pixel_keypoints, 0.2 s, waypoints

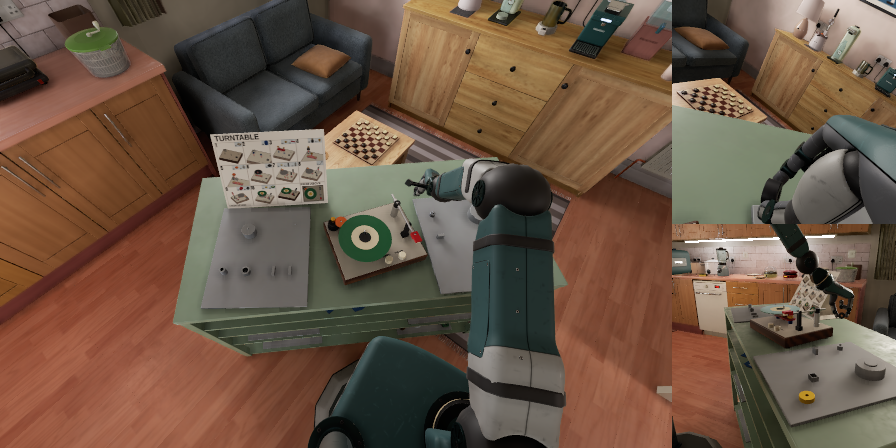R 295 -124 1004, -20 35 92, 44 -80 40, 9, tips 16 29 124, 16 63 126, 6 45 63. Base. Head 32 58. Camera 903, 0 -53 -85

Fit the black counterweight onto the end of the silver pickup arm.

R597422498575449498578444494t501510498i501490497m500500500 B500500500 E501500
